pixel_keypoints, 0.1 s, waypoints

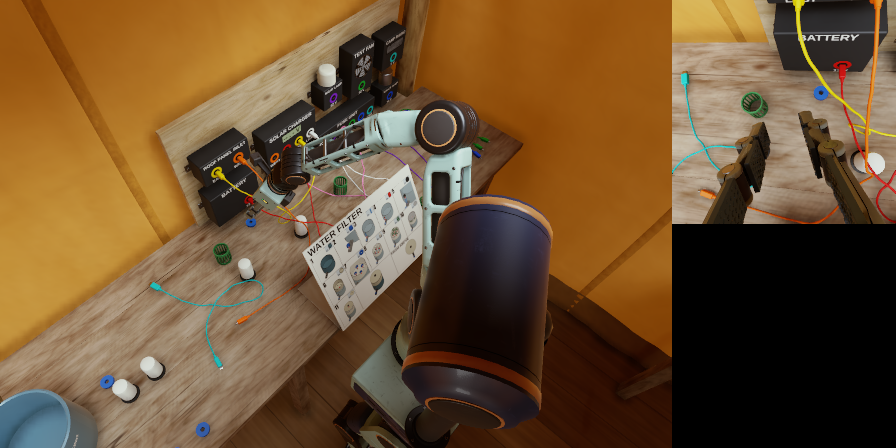R -221 -46 1215, -47 29 83, 44 -74 51, 35. Base. Camera 1229, 1 -57 -82

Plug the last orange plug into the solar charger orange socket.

R431464487410501484419478486
